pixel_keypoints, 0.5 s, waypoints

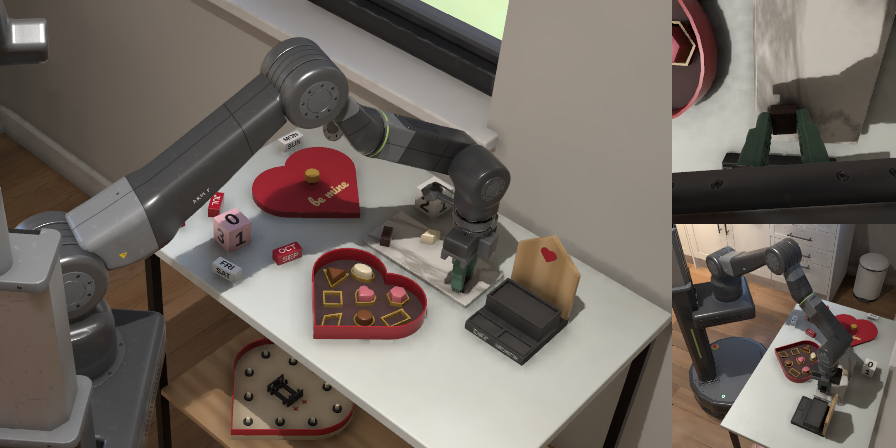R 219 92 1940, -6 75 66, 56 -52 65, 24. Base. Camera 1360, 6 -75 -65

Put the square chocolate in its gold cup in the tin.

R629466480614555482626538480 B500499500
